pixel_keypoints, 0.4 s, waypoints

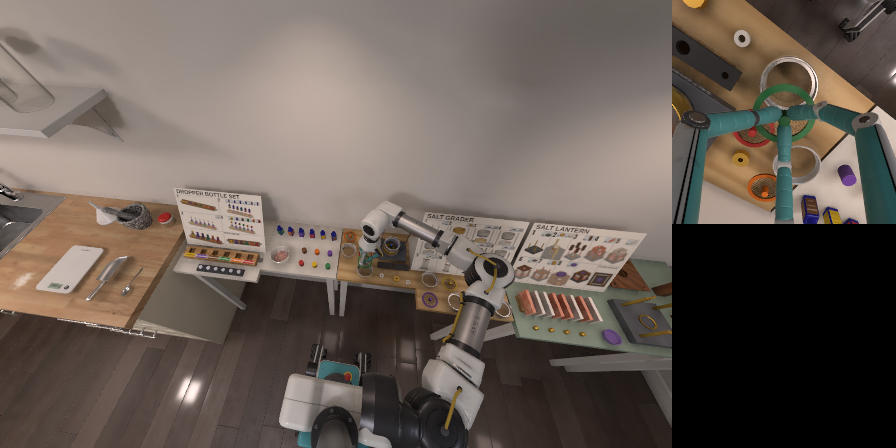R 133 163 1014, 0 56 83, -100 -2 1, 7, tips 0 -9 198, 9 5 199, -9 6 199. Base. Camera 1879, 0 -57 -82

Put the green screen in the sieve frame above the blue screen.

R556521496552542494549541498t500510496i485493494m514490494 B500500500
